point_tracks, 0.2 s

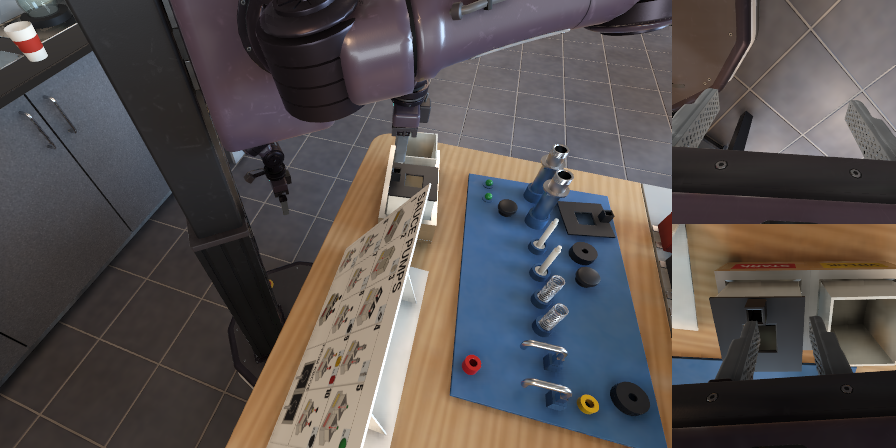R 136 -160 763, 3 62 78, 13 -78 61, 42. L -192 -86 1270, 3 62 78, -34 -73 59, 110. Base. Camera 1478, -3 -62 -78
0: (406.2, 96.9, 0.669)
1: (398.9, 157.4, 0.744)
2: (399.4, 138.1, 0.783)
10: (274.9, 173.7, 1.176)
11: (275.8, 186.2, 1.309)
12: (285.2, 211.6, 1.232)
base: (0.000, 0.000, 0.000)

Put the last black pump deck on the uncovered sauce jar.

0: (406.6, 96.6, 0.670)
1: (399.2, 157.2, 0.745)
2: (399.7, 138.0, 0.784)
10: (275.1, 173.6, 1.177)
11: (276.0, 186.1, 1.309)
12: (285.4, 211.5, 1.232)
base: (0.017, 0.005, 0.097)
